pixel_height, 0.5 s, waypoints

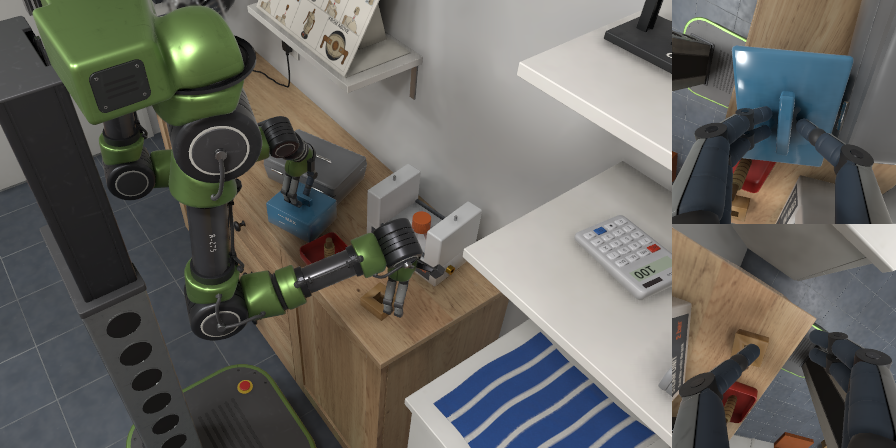R 115 1090 858, -3 100 -6, -34 -7 -94, 54, tips 0 -36 145, 12 36 146, -12 35 146. L -113 1142 1239, -4 100 -5, 60 6 80, 27, tips 0 22 146, 12 -21 147, -12 -21 147. Base. Camera 1232, -1 71 70, 100 2 0

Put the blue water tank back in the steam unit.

R398297142500500500499t500500499i500500500m500501500 L300195091500500500482t500490500i500509500m500509500 B500500500
